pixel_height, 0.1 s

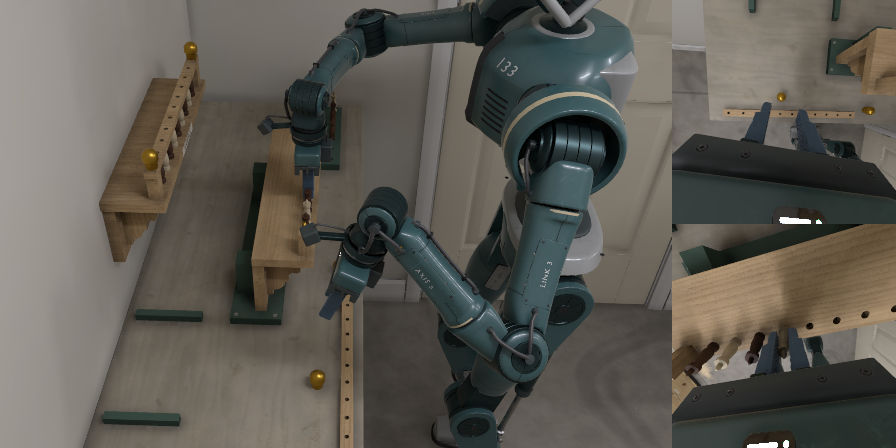R -38 907 1185, 0 100 0, 3 0 100, 14. L 6 870 841, -35 94 6, 20 1 98, 36. Base. Camera 1094, 1 64 77, 100 -2 0

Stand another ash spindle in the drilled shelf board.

R308190182500500500486 L329301223500500500500 B500500500
